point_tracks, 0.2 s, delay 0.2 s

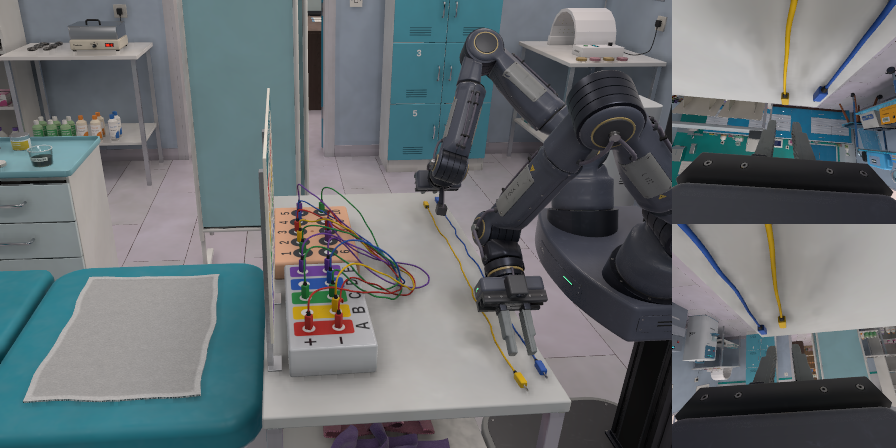R 254 -95 1642, -7 17 98, -100 3 -8, 22. L 310 206 1007, 6 87 -49, 100 -2 8, 22. Base. Camera 672, 1 -90 -43
0: (438.7, 177.4, 1.524)
1: (435.8, 188.0, 1.644)
2: (420.6, 188.4, 1.641)
10: (506.1, 280.6, 1.066)
11: (532.7, 345.8, 1.009)
12: (508.3, 346.8, 1.005)
base: (0.000, 0.000, 0.000)

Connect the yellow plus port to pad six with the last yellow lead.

0: (438.3, 179.2, 1.528)
1: (435.4, 189.7, 1.648)
2: (420.3, 190.0, 1.645)
10: (505.6, 283.5, 1.066)
11: (532.9, 348.8, 1.009)
12: (508.6, 350.0, 1.005)
